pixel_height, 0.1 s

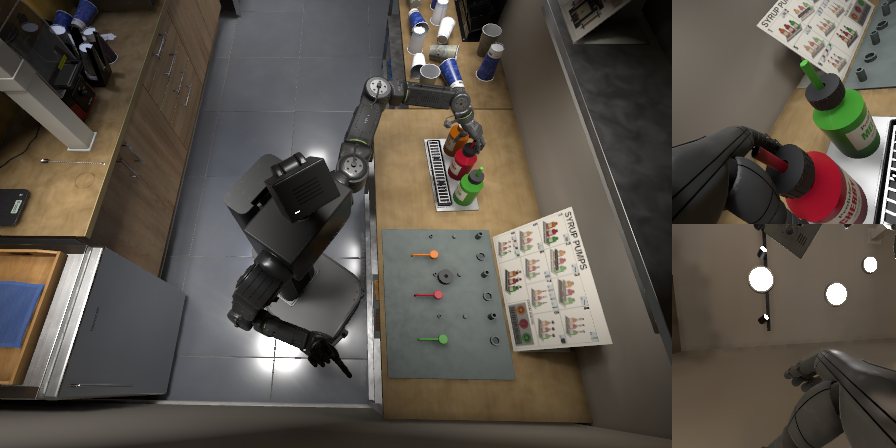R -5 903 40, 55 -57 -61, -45 -82 36, 81, tips 13 -10 103, 18 89 104, 3 90 105, -11 90 102, -24 88 86. L 482 1098 832, -1 100 1, -86 -1 51, 81, tips 13 6 105, 19 -92 103, 5 -88 105, -8 -34 55, -18 -33 50. Base. Camera 1275, -1 91 42, 100 1 0

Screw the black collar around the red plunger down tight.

R338365372500500500500t500500500i500500500m500500500r500500500l500500500 L465145176499559500487t500500500i501511503m501505501r500500500l500500500 B500500500
